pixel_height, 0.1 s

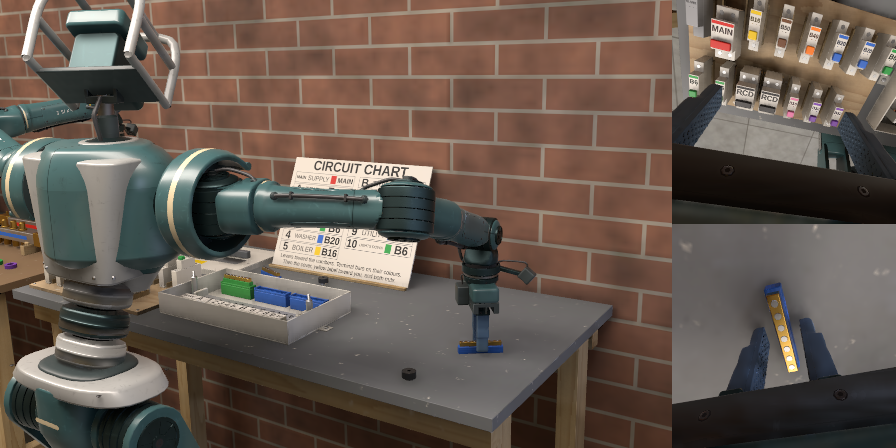R 253 556 1376, 0 100 0, 0 0 -100, 30. L -552 329 1886, 0 100 0, 82 0 -57, 110. Base. Camera 569, -1 23 97, 100 3 0

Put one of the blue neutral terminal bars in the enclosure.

R479342010500500500477 L115186240
